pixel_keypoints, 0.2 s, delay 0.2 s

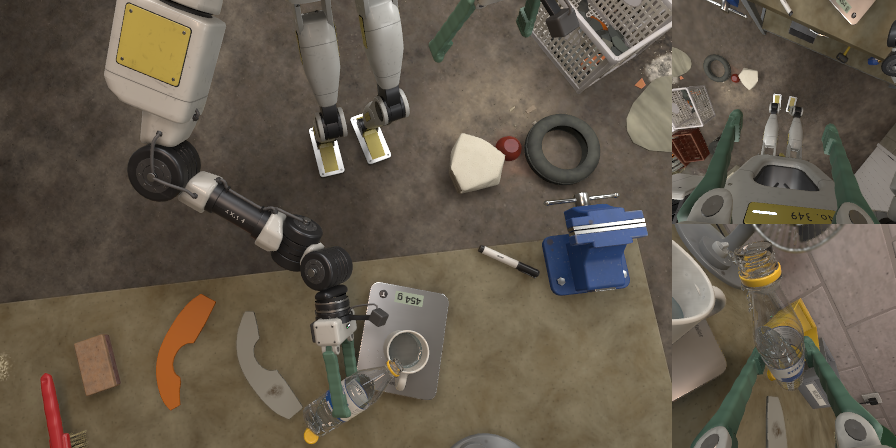R 21 326 886, 15 99 3, -36 9 -93, 54. L 215 -277 710, 0 19 98, -96 29 -6, 124. Camera 1045, 0 -19 -98

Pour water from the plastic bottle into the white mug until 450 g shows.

R491651480516726490495755506 L672142500
